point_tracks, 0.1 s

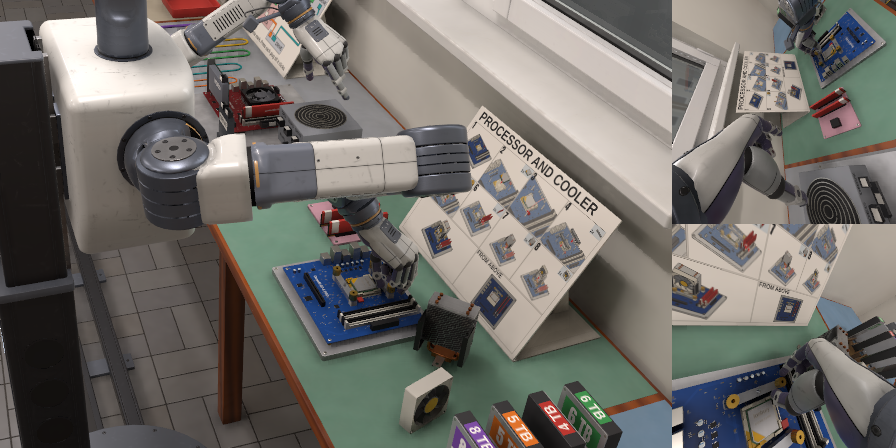R 100 109 1566, -9 83 56, 92 27 -26, 12, tips 15 28 124, 16 66 126, 6 43 74, -10 40 66, -21 39 59. L -18 -286 1785, 17 66 73, -68 -46 57, 65, tips 15 7 124, 15 -101 125, 6 -44 74, -10 -40 66, -21 -39 60. Camera 1008, 8 -82 -56
0: (399.0, 228.7, 1.499)
1: (382.3, 281.0, 1.570)
2: (398.9, 286.1, 1.562)
3: (0.015, 0.028, 0.124)
4: (0.016, 0.066, 0.126)
5: (0.006, 0.043, 0.074)
6: (-0.010, 0.040, 0.066)
7: (-0.021, 0.039, 0.059)
10: (315.5, 35.8, 1.697)
11: (312.5, 76.2, 1.809)
12: (340.3, 91.3, 1.761)
13: (0.015, 0.007, 0.124)
14: (0.015, -0.101, 0.125)
15: (0.006, -0.044, 0.074)
16: (-0.010, -0.040, 0.066)
17: (-0.021, -0.039, 0.060)

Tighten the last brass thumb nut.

0: (399.2, 228.4, 1.498)
1: (381.9, 282.9, 1.564)
2: (399.3, 283.2, 1.568)
4: (0.015, 0.065, 0.126)
6: (-0.010, 0.039, 0.065)
7: (-0.021, 0.040, 0.059)
10: (315.6, 35.3, 1.697)
11: (312.6, 75.8, 1.809)
12: (340.4, 90.8, 1.761)
